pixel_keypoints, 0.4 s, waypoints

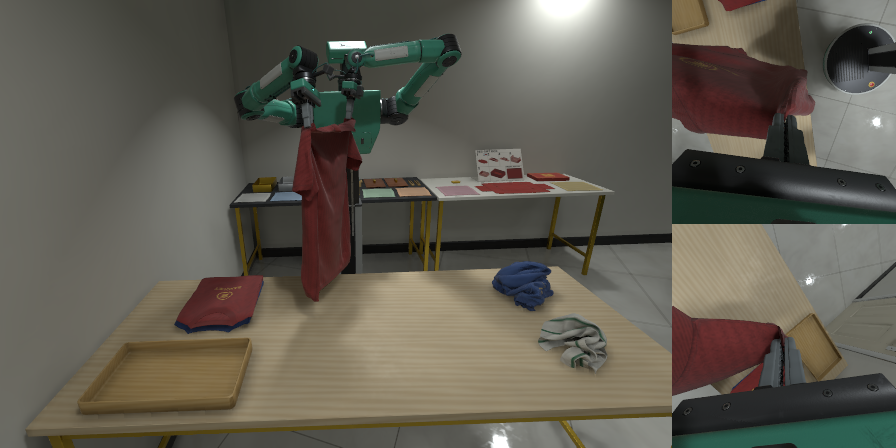R -84 -304 1092, 8 99 -11, -42 -7 -91, 3. L 51 -428 1416, -11 97 20, 34 -16 93, 2. Base. Camera 797, -3 -94 -35

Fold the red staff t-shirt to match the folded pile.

R472297513474352503473349510 L496291518493338515492338523 B500500500
